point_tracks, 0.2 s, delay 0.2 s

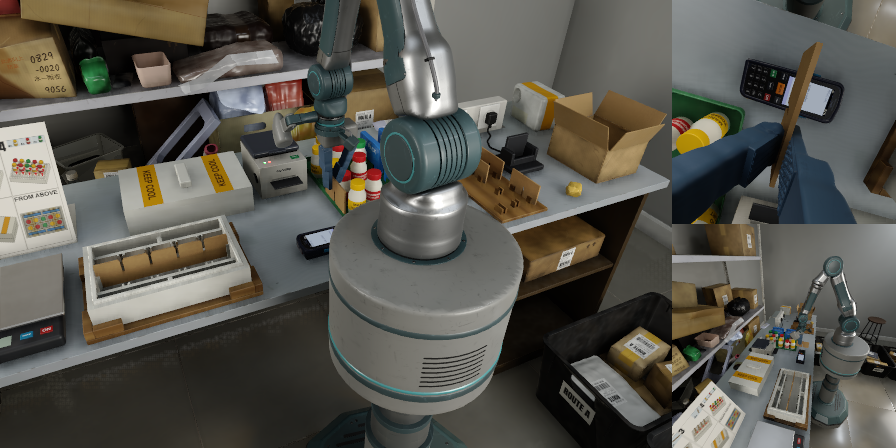R -14 -100 1212, -1 81 59, -91 24 -34, 3. Base. Camera 790, 1 -81 -58
0: (329.2, 135.0, 1.142)
1: (333.6, 179.9, 1.216)
2: (324.8, 181.9, 1.208)
base: (0.000, 0.000, 0.000)

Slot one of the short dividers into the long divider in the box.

0: (284.9, 142.2, 1.111)
1: (291.0, 188.3, 1.184)
2: (282.8, 190.0, 1.177)
